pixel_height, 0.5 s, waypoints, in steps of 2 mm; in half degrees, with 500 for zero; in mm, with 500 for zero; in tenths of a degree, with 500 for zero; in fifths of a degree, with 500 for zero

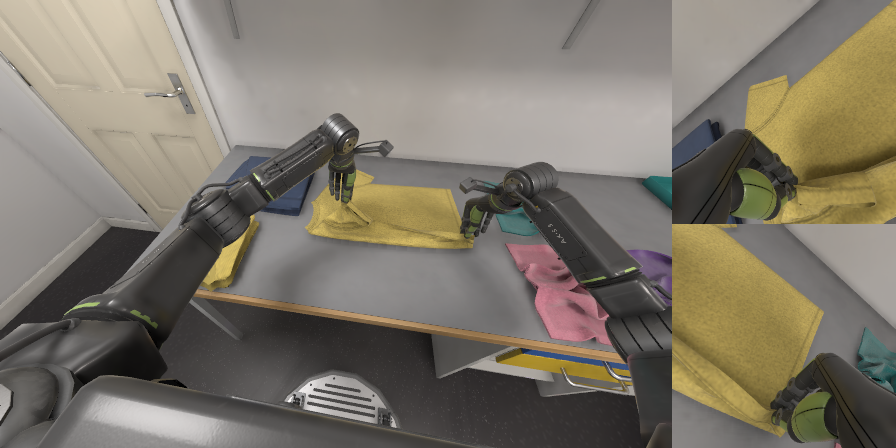R 369 494 400, -5 96 -28, 14 28 95, 0, tips 14 41 125, 22 52 126, 5 52 126, -13 47 122, -27 49 110. L 31 448 493, -3 96 -29, -14 -29 -95, 0, tips 14 -43 123, 22 -53 126, 5 -43 123, -12 -47 122, -28 -49 110. Base. Head 9 49. Camera 1343, 0 75 66, 100 0 0

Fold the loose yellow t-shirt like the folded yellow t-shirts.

R463231420492500500500t508545471i497473486m500487493r500501500l500500500 L347198432493500501500t507459474i495529485m501508495r500500500l500499500 B500500500 E501500
